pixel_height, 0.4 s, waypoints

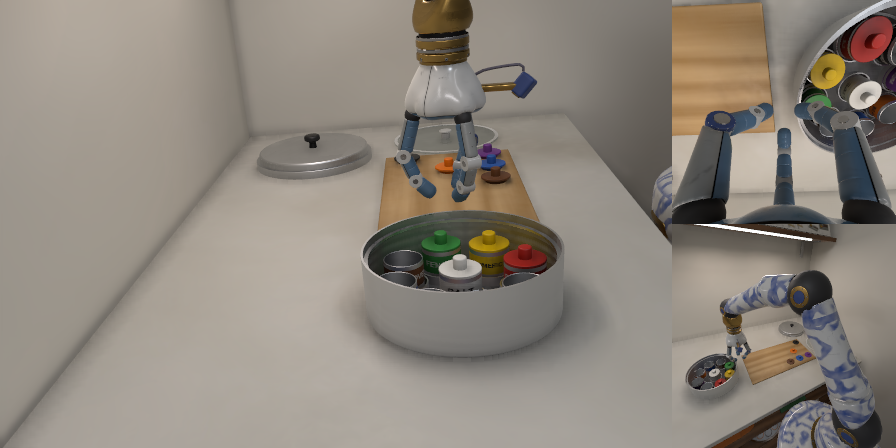R 107 289 821, 0 100 -1, -61 -1 -79, 29, tips 0 -23 147, 20 11 146, -19 12 146. Base. Camera 388, -4 37 93, 99 10 0

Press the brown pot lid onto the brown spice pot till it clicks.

R478159078500479499501t500500500i500500500m500500500 B500500500
